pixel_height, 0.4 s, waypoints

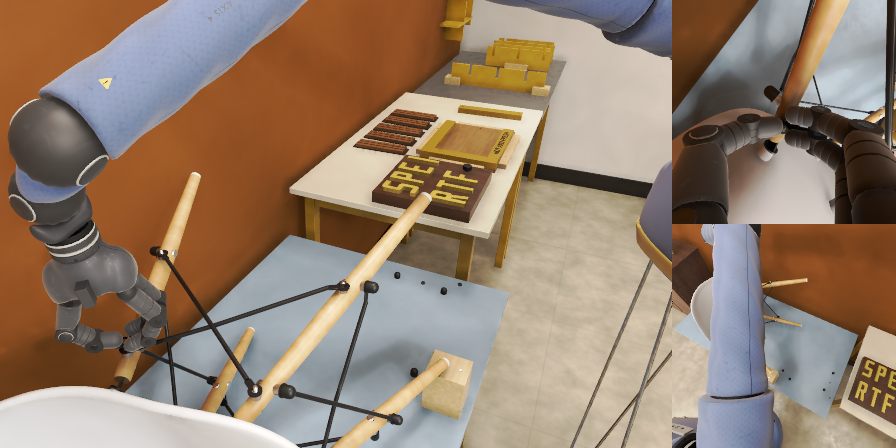R -303 535 563, 8 99 12, 97 -11 23, 2, tips 0 -13 159, 15 10 160, -15 12 161. Base. Camera 889, 0 51 86, 100 0 0

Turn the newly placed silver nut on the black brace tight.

R126341354500542500498t500507495i500495497m500493496
